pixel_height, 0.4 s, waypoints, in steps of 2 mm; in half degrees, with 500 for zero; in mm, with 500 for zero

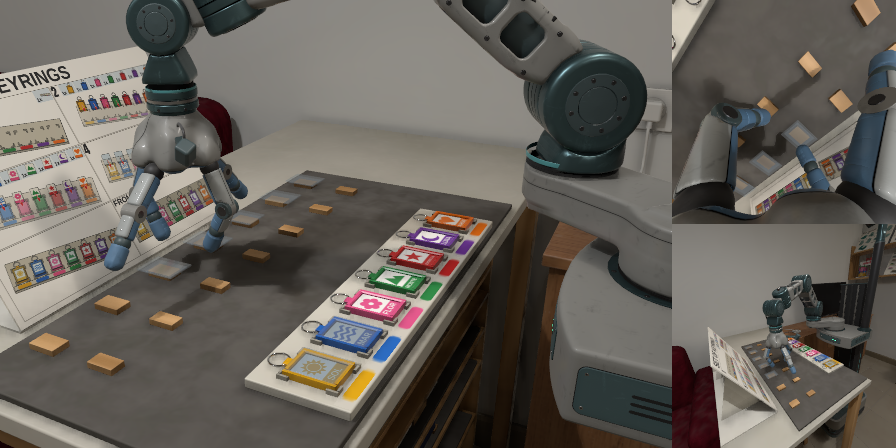R -190 353 792, 1 100 0, -90 1 45, 56, tips 0 -37 158, 124 0 138, 0 38 158, -124 0 138. Camera 1276, 0 39 92, 100 0 0

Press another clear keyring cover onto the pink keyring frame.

R161238451501500501501t500500500i500500501m500500500r500500500
